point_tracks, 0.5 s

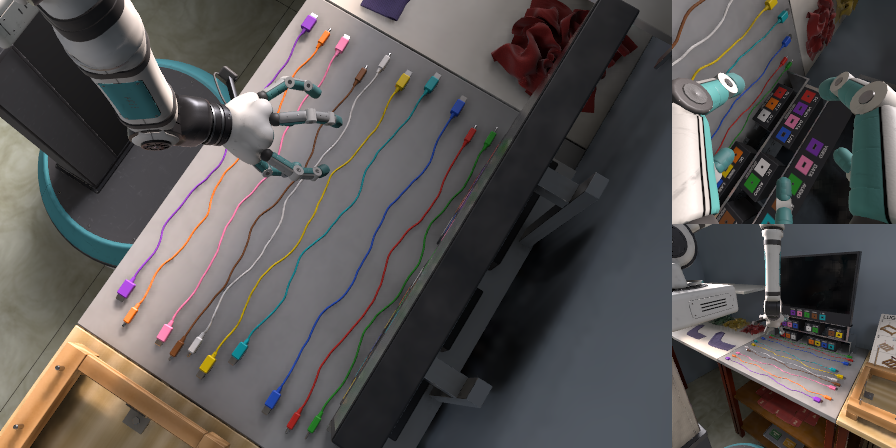R -42 -139 1098, 80 1 59, 54 42 -73, 115, tips 0 -69 147, 61 -20 147, 38 51 147, -38 51 147, -61 -20 147. Base. Camera 1274, 1 -22 -98
0: (239.9, 126.4, 1.026)
1: (287.2, 120.1, 1.147)
2: (331.3, 148.4, 1.048)
3: (0.000, -0.069, 0.147)
4: (0.061, -0.020, 0.147)
5: (0.038, 0.051, 0.147)
6: (-0.038, 0.051, 0.147)
7: (-0.061, -0.020, 0.147)
base: (0.000, 0.000, 0.000)

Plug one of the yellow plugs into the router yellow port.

0: (267.5, 117.1, 1.039)
1: (310.0, 106.6, 1.150)
2: (349.8, 119.9, 1.083)
3: (0.000, -0.053, 0.147)
4: (0.040, -0.013, 0.147)
5: (0.024, 0.034, 0.147)
6: (-0.024, 0.034, 0.147)
7: (-0.040, -0.013, 0.147)
